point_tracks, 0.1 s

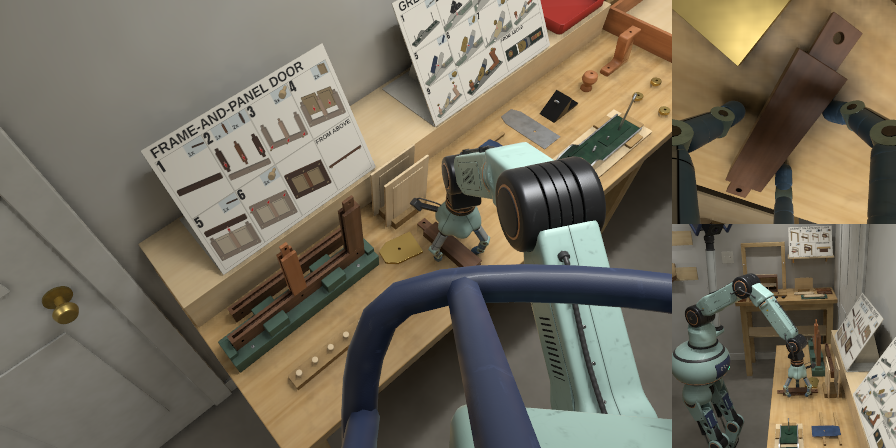R 265 45 1184, 10 56 83, 78 -56 28, 78, tips 0 -47 147, 41 23 147, -41 23 147. Base. Camera 1890, -10 -56 -82
0: (457.8, 212.4, 1.085)
1: (437.2, 255.7, 1.170)
2: (468.3, 230.6, 1.198)
3: (0.000, -0.047, 0.147)
4: (0.041, 0.023, 0.147)
5: (-0.041, 0.023, 0.147)
base: (0.000, 0.000, 0.000)

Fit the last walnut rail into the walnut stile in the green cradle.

0: (457.7, 212.6, 1.085)
1: (438.0, 255.1, 1.171)
2: (467.4, 231.4, 1.197)
3: (0.000, -0.040, 0.147)
4: (0.039, 0.022, 0.147)
5: (-0.035, 0.020, 0.147)
